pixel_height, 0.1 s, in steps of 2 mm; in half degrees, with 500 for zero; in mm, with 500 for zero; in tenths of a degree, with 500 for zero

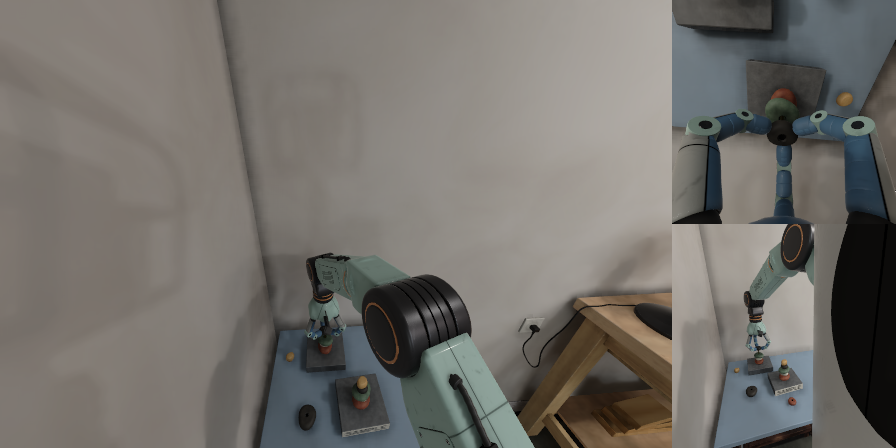R -38 626 492, 0 100 0, -94 -1 33, 26, tips 0 -24 132, 17 9 132, -17 10 132. Base. Camera 1535, 0 44 90, 100 0 0

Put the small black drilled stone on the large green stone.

R323331454500500500485t500501500i497498498m502498499
